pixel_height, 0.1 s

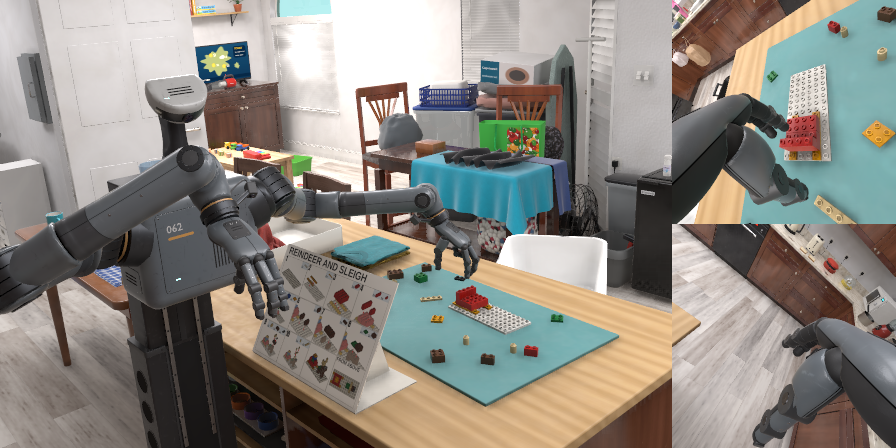R -166 453 1076, 0 100 0, 63 0 -78, 96, tips 17 -13 122, 29 106 123, 6 107 125, -18 107 121. L 276 741 1858, -10 99 6, -89 -12 45, 73, tips 17 -4 124, 28 -93 126, 6 -95 125, -13 -40 67. Base. Camera 862, -2 30 95, 100 8 0

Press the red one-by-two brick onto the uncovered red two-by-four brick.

R257295409 L461270127498497496482t500487500i499505498m500512500r500501499 B500500500
